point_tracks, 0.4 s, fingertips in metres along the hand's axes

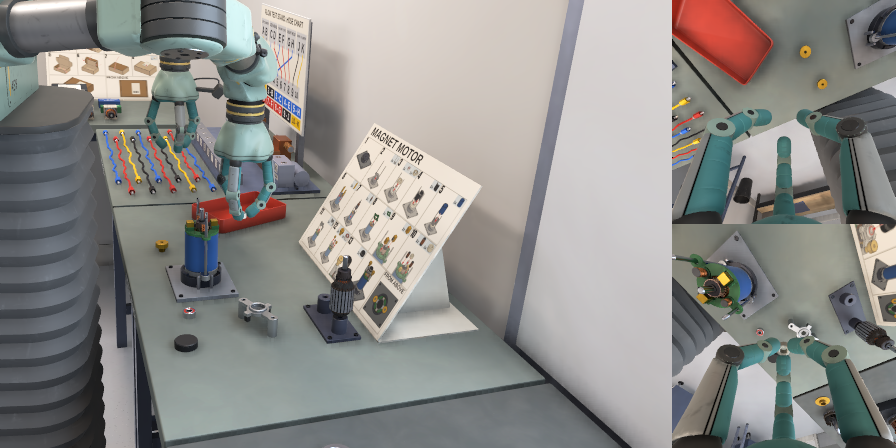R -155 -25 1142, -8 93 35, 74 29 -60, 12, tips 0 -14 146, 11 7 146, -13 7 146. L -330 -166 1420, -8 93 35, 41 36 -84, 34, tips 0 25 146, 21 -13 147, -22 -12 147. Base. Camera 1378, 8 -93 -36
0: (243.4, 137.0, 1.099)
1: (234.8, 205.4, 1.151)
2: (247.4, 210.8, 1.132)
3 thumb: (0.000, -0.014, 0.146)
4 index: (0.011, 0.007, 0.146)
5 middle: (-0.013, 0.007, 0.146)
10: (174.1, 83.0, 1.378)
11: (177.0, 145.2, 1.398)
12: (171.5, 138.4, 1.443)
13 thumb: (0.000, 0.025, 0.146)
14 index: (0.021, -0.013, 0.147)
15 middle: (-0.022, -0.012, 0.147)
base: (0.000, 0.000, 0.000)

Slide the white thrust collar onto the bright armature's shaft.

0: (206.6, 125.4, 1.167)
1: (201.6, 191.3, 1.216)
2: (209.3, 194.3, 1.204)
3 thumb: (0.000, -0.012, 0.145)
4 index: (0.009, 0.005, 0.145)
5 middle: (-0.008, 0.005, 0.145)
10: (174.1, 83.0, 1.379)
11: (177.0, 145.1, 1.398)
12: (171.5, 138.4, 1.444)
14 index: (0.022, -0.013, 0.146)
